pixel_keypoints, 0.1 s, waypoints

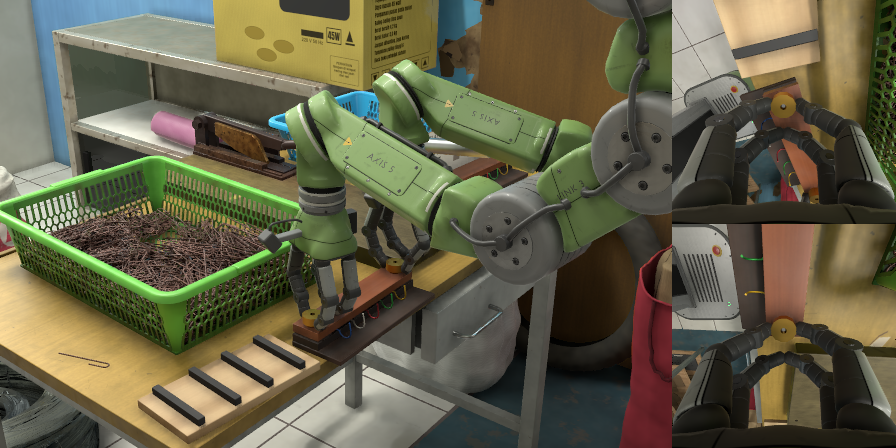R 99 50 1290, 1 91 41, -82 -22 52, 21, tips 18 -19 147, 18 19 146, -18 6 142, -18 -6 142. L -16 115 1146, 0 91 40, -54 -34 77, 21, tips 19 17 147, 18 -20 147, -18 -6 143, -18 5 143. Base. Camera 621, -1 -91 -41

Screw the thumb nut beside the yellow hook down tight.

R566438500574552501553543499t500499500i500500500r500500500 L486503500480617499494634502t500500500i500500500m500500500r500500500 B500500500
